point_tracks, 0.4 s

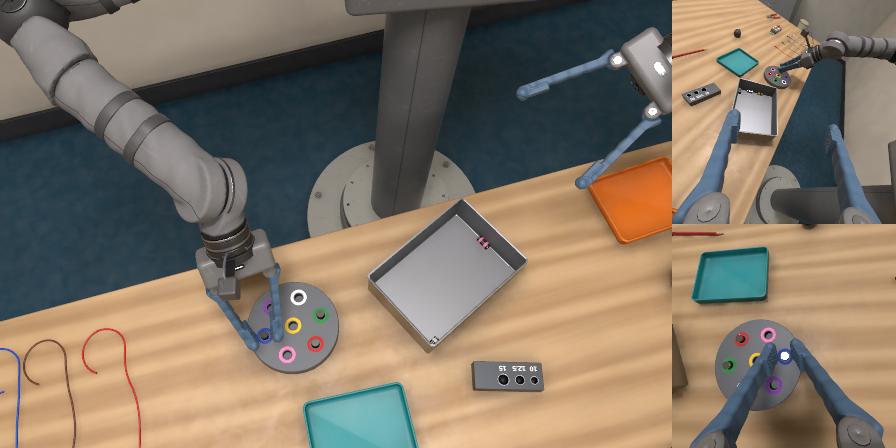R -108 163 912, 22 83 51, -94 32 -12, 20. L 287 -115 804, -78 52 36, -52 -85 9, 124. Camera 937, -2 -40 -92
0: (238.7, 268.9, 0.850)
1: (275.4, 328.3, 0.914)
2: (249.7, 337.5, 0.909)
10: (641.4, 80.5, 0.760)
11: (523.5, 89.9, 0.811)
12: (584.3, 181.7, 0.797)

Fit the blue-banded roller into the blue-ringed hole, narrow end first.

0: (237.8, 267.1, 0.843)
1: (275.6, 326.8, 0.908)
2: (248.1, 336.6, 0.903)
